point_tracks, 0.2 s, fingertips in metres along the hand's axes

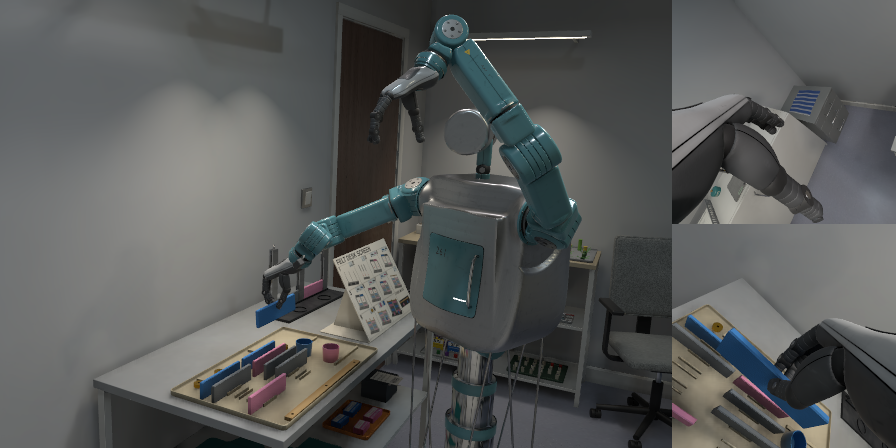R -162 218 1623, -4 98 19, -89 -12 44, 4, tips 17 39 122, 22 58 124, 4 57 123. L 120 -171 1169, -3 98 19, 84 -7 54, 96, tips 15 12 123, 21 -106 124, 4 -106 125. Base. Camera 750, 4 -98 -18
0: (276.5, 260.3, 1.600)
1: (279.1, 303.9, 1.617)
2: (271.8, 302.3, 1.628)
3 thumb: (0.017, 0.039, 0.122)
4 index: (0.022, 0.058, 0.124)
5 middle: (0.004, 0.057, 0.123)
10: (399.6, 72.8, 1.147)
11: (418.9, 136.0, 1.200)
12: (372.5, 135.7, 1.138)
13 thumb: (0.015, 0.012, 0.123)
14 index: (0.021, -0.106, 0.124)
15 middle: (0.004, -0.106, 0.125)
base: (0.000, 0.000, 0.000)

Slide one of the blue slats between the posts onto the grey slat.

0: (281.1, 243.4, 1.631)
1: (283.8, 286.0, 1.651)
2: (277.7, 284.9, 1.660)
3 thumb: (0.018, 0.053, 0.117)
4 index: (0.021, 0.050, 0.121)
5 middle: (0.005, 0.050, 0.120)
10: (399.6, 72.8, 1.147)
11: (418.9, 136.0, 1.201)
12: (372.6, 135.7, 1.138)
